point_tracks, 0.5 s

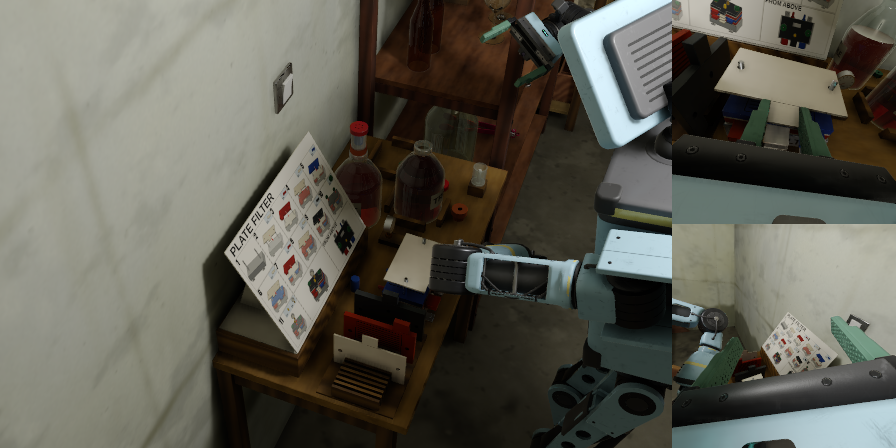R 350 -344 1711, -81 47 -36, -56 -81 20, 110. L 251 108 1917, -87 1 49, 37 -63 68, 35. Base. Camera 1544, 0 -71 -71
0: (543.7, 36.1, 1.755)
1: (521.4, 82.1, 1.698)
2: (484.1, 34.4, 1.724)
10: (491.8, 269.8, 1.858)
11: (445.6, 261.4, 1.936)
12: (438.9, 277.0, 1.898)
base: (0.000, 0.000, 0.000)

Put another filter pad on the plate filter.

0: (543.8, 35.9, 1.755)
1: (521.5, 81.9, 1.698)
2: (484.2, 34.2, 1.724)
10: (489.3, 277.8, 1.877)
11: (443.9, 270.2, 1.955)
12: (437.7, 284.9, 1.922)
